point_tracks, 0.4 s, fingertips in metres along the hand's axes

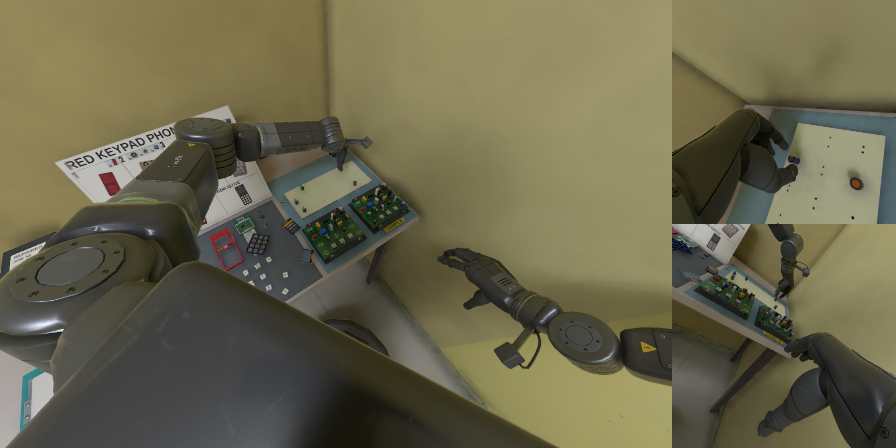R 281 134 526, -11 28 95, -37 -90 22, 96, tips 15 -12 123, 21 106 124, 4 106 125, -13 107 122, -28 104 102. L 20 -222 823, 1 53 85, -19 83 -52, 12, tips 15 -28 124, 15 -66 125, 6 -43 74, -10 -40 66, -21 -39 60. Base. Head 26 57. Camera 1423, -1 -53 -85
0: (495.4, 278.1, 0.411)
1: (467.0, 304.5, 0.513)
2: (442.8, 257.1, 0.538)
3 thumb: (0.015, -0.012, 0.123)
4 index: (0.021, 0.106, 0.124)
5 middle: (0.004, 0.106, 0.125)
6 ring: (-0.013, 0.107, 0.122)
7 little: (-0.028, 0.104, 0.102)
10: (340.9, 134.2, 0.721)
11: (339.6, 165.6, 0.815)
12: (341.1, 159.6, 0.831)
13 thumb: (0.015, -0.028, 0.124)
14 index: (0.015, -0.066, 0.125)
15 middle: (0.006, -0.043, 0.074)
16 ring: (-0.010, -0.040, 0.066)
17 little: (-0.021, -0.039, 0.060)
base: (0.000, 0.000, 0.000)
head: (0.450, 0.999)

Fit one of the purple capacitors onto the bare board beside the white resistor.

0: (495.4, 278.1, 0.411)
1: (467.0, 304.5, 0.513)
2: (442.7, 257.2, 0.538)
10: (340.7, 136.7, 0.730)
11: (339.5, 167.0, 0.825)
12: (340.9, 162.0, 0.839)
13 thumb: (0.015, -0.032, 0.124)
14 index: (0.015, -0.063, 0.125)
15 middle: (0.006, -0.044, 0.074)
